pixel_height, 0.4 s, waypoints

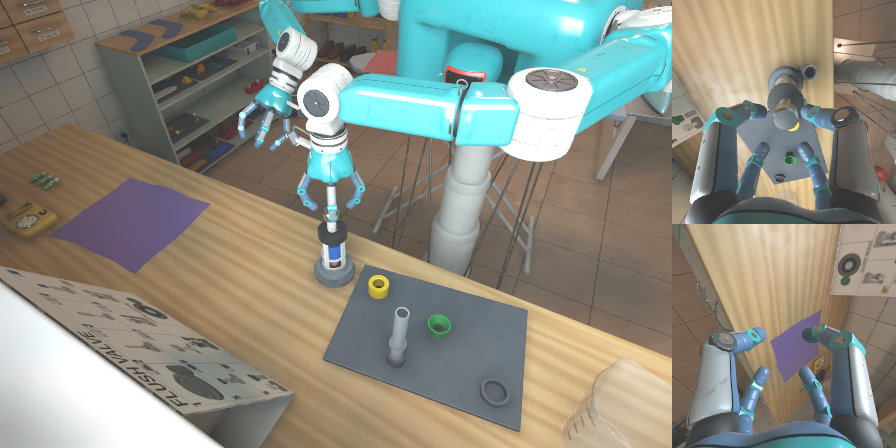R -194 479 785, -46 79 -41, -87 -50 3, 55, tips 0 -35 123, 35 0 123, 0 34 123, -34 0 123. L -23 473 547, 0 100 -1, -4 1 100, 53, tips 0 33 123, 33 0 122, 0 -33 123, -33 0 123. Camera 677, -2 69 72, 100 3 0

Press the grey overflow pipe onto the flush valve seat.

R258139198500500500499t500500499i500500500m500500500r500500500 L356223227500477501502t500501500i502500500m500498500r499500500
